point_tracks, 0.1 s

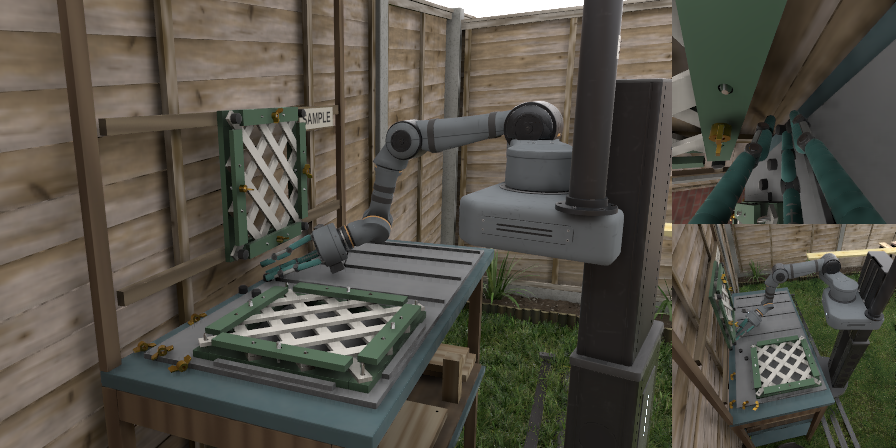R -170 118 1454, -92 39 -1, 10 25 96, 27. Base. Camera 476, -1 -97 -22
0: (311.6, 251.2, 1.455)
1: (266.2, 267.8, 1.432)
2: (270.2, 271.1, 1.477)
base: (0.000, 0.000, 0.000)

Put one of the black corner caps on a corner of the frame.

0: (316.1, 250.5, 1.453)
1: (269.9, 264.1, 1.430)
2: (272.8, 267.3, 1.470)
